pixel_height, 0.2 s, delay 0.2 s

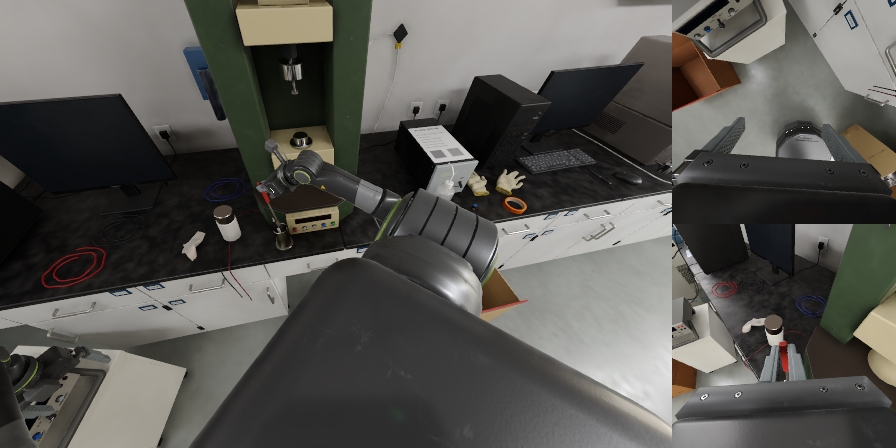R -224 472 533, -74 59 33, 39 -2 92, 11. L -618 664 47, 0 100 0, 55 0 84, 110. Camera 786, 0 78 63, 100 0 0

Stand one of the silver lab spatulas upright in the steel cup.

R264191290500500500489 L076382122500500500500
